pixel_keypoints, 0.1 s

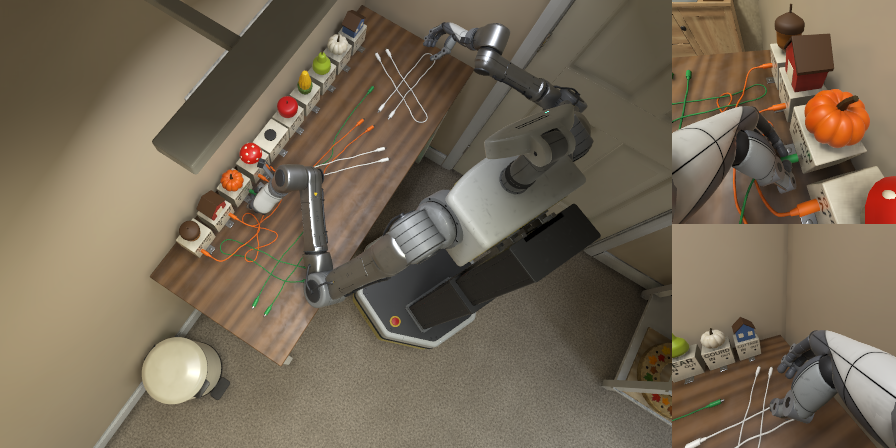R 316 -580 1594, -58 35 74, -23 -94 27, 40, tips 14 23 134, 25 79 135, 6 79 135, -11 80 131. L -266 -98 1562, -33 -26 91, 49 -87 -6, 0, tips 18 -39 122, 19 -60 124, 7 -49 68, -11 -47 60. Base. Camera 1513, 6 -29 -96

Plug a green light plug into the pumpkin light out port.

R620204500596249501590231499t500500500i500500500m500500500r500500500 L424464500419449500416457500t500486494i502513492m500500500r500501500 B500500500
